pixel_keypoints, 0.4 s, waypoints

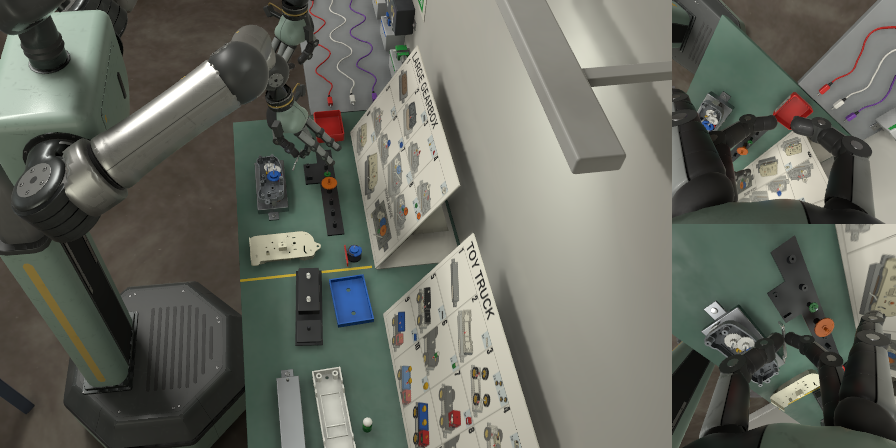R -88 -168 1581, 20 63 75, 93 12 -35, 0, tips 0 -9 145, 23 90 139, 0 8 147, -23 89 140. L -96 -383 1642, -2 62 78, 71 -54 45, 14, tips 0 17 129, 23 -102 130, 0 -15 131, -23 -103 129. Base. Camera 1251, 0 -60 -80

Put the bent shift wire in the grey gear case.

R440337497449399494454404491t500505498i500505496m500493497r500500500 L459200500466258501454269499t500500500i500498499m500500500r500500500 B500500500
